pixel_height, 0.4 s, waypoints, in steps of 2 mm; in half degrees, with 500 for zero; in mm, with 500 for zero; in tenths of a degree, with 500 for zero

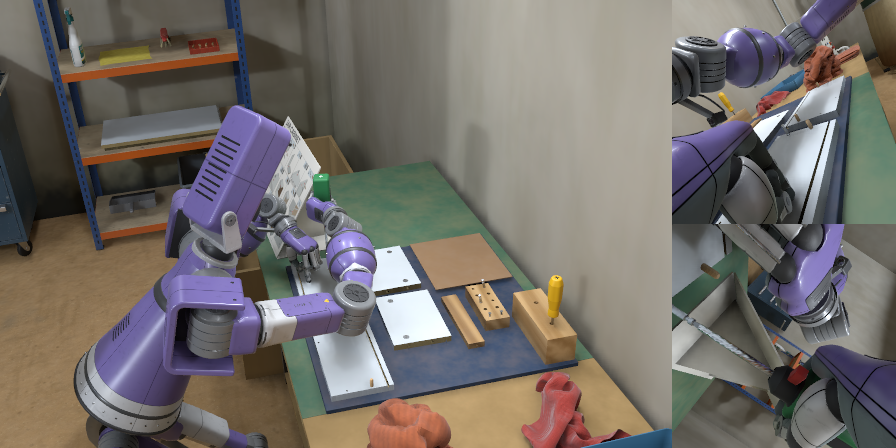R -78 971 1857, 31 7 95, -95 3 31, 0, tips 15 44 120, 20 56 120, 5 48 121, -12 53 119. L -146 1121 1710, 18 94 -30, -67 34 66, 0, tips 21 -44 80, 17 -50 125, 6 -44 74, -10 -40 66. Base. Camera 1999, -3 49 87, 100 6 0

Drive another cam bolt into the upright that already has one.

R329201512499500500500t502534479i500486495m499492496r500497499 L308279435500500501500t500501500i499492502m500500500r500500500 B500500500
